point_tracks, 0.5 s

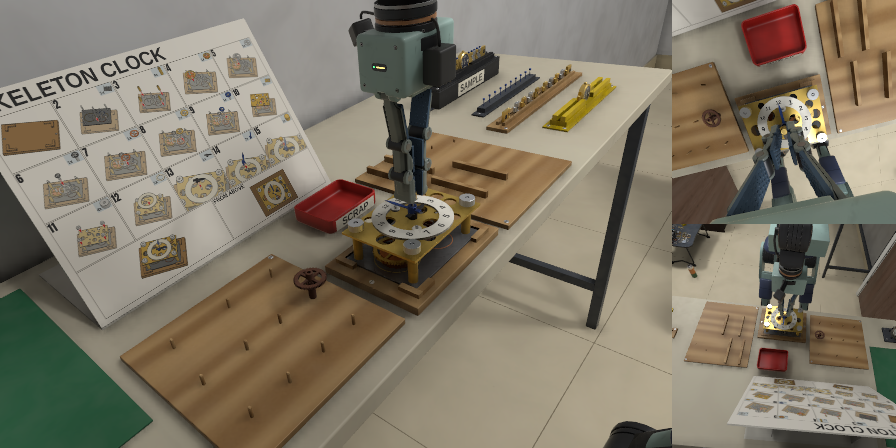R 91 -52 616, 11 84 53, 66 -46 59, 12. Base. Camera 396, -11 -84 -53
0: (406.6, 83.9, 0.552)
1: (402.0, 186.2, 0.606)
2: (416.9, 175.6, 0.625)
base: (0.000, 0.000, 0.000)

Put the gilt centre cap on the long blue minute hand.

0: (408.4, 89.9, 0.555)
1: (403.2, 190.1, 0.612)
2: (416.5, 180.5, 0.629)
